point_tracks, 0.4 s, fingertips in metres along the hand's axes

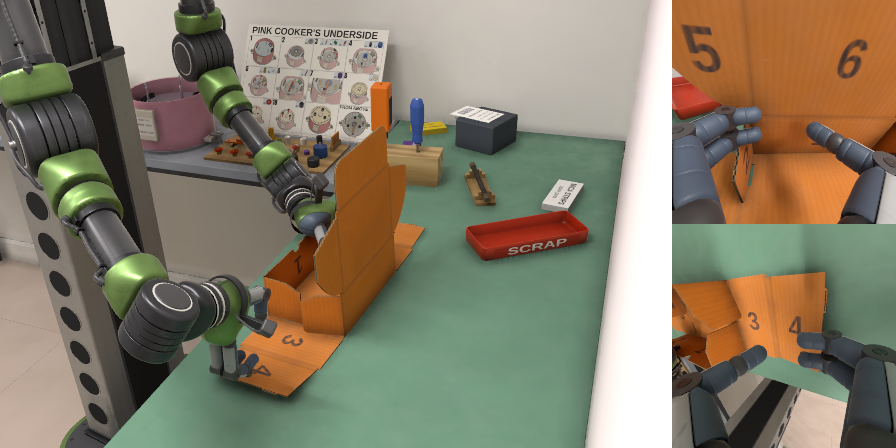R -118 180 1005, 27 56 78, -37 81 -45, 29, tips 0 -26 130, 12 21 129, -12 21 130. L 61 24 1208, 85 33 -42, -53 44 -72, 43, tips 0 31 129, 12 -30 131, -12 -29 131. Base. Camera 696, -5 -88 -48
0: (221.3, 308.0, 0.911)
1: (261.5, 331.0, 1.017)
2: (247.1, 361.2, 0.994)
3 thumb: (0.000, -0.026, 0.130)
4 index: (0.012, 0.021, 0.129)
5 middle: (-0.012, 0.021, 0.130)
10: (312.8, 214.5, 1.258)
11: (360.6, 245.3, 1.185)
12: (378.5, 228.7, 1.231)
13 thumb: (0.000, 0.031, 0.129)
14 index: (0.012, -0.030, 0.131)
15 middle: (-0.012, -0.029, 0.131)
base: (0.000, 0.000, 0.000)

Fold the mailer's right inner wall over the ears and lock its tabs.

0: (220.9, 319.7, 0.914)
1: (258.2, 349.2, 1.015)
2: (241.2, 380.4, 0.987)
4 index: (0.012, 0.025, 0.131)
5 middle: (-0.012, 0.024, 0.131)
10: (313.4, 221.9, 1.270)
11: (360.1, 250.5, 1.192)
12: (378.6, 234.2, 1.239)
14 index: (0.012, -0.029, 0.131)
15 middle: (-0.012, -0.030, 0.131)
